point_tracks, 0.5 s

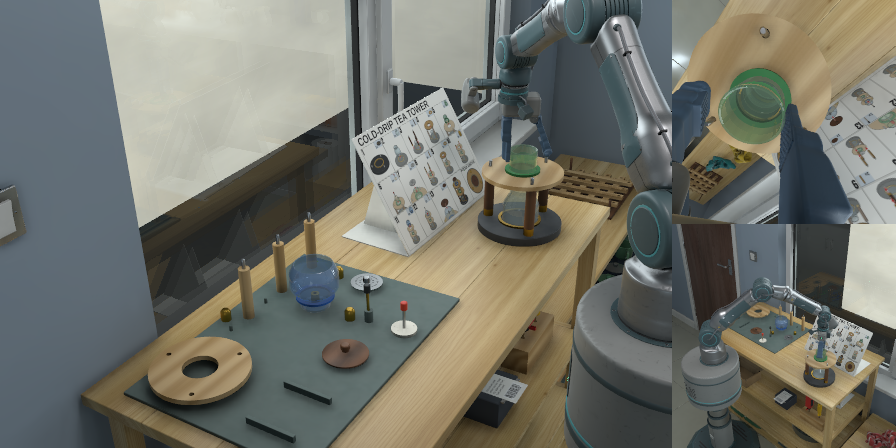R 407 -162 1908, 4 88 47, -100 0 9, 76. Base. Camera 946, -4 -89 -46
0: (512.0, 105.3, 1.851)
1: (529.5, 153.9, 1.903)
2: (488.0, 154.0, 1.912)
base: (0.000, 0.000, 0.000)

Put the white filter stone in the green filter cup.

0: (510.9, 105.2, 1.851)
1: (528.5, 153.7, 1.903)
2: (487.0, 153.9, 1.912)
